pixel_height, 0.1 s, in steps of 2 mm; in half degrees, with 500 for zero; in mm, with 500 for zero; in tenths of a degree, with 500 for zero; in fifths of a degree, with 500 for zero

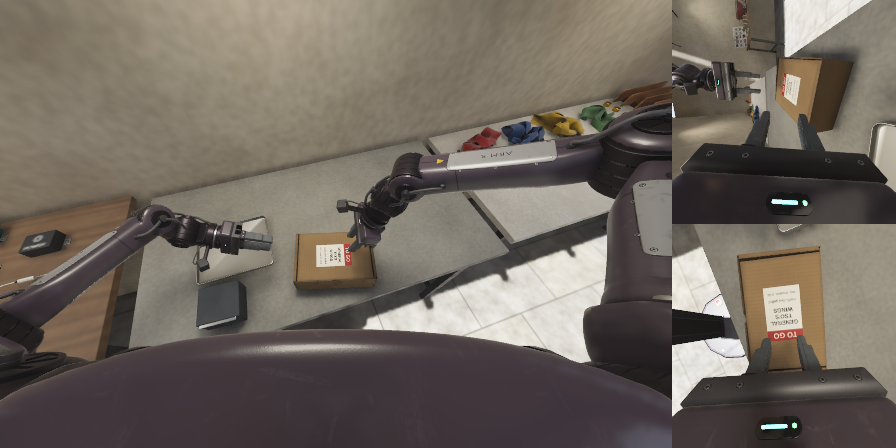R 47 582 310, -34 94 -1, -4 0 100, 37. L -199 577 301, 93 37 4, -37 93 -1, 40. Base. Head 0 57. Camera 1557, 0 84 54, 100 0 0

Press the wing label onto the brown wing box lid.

R368236498499500500500 L266242489500500500500 B500500500 E499500
